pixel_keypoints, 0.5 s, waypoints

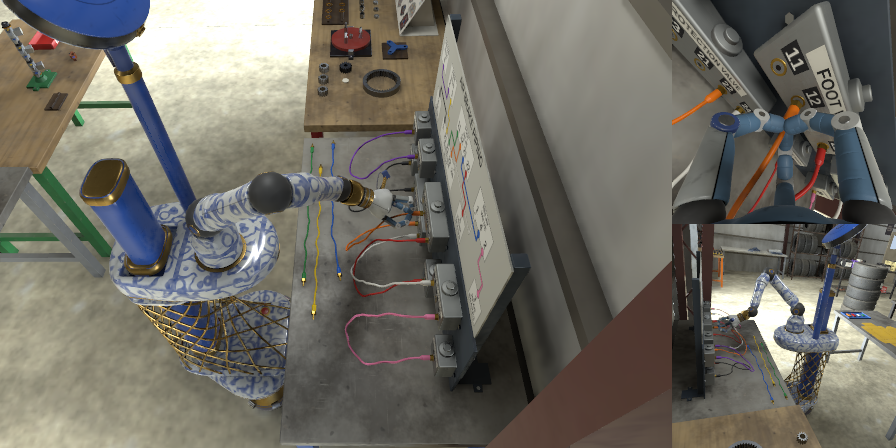R 231 -31 1375, 89 28 35, 21 43 -88, 1, tips 0 -7 132, 7 4 128, -8 6 133. Base. Camera 1305, -3 -59 -81

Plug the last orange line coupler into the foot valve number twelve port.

R545465498577479502581485494t500519484i481489482m525484473 B500500500
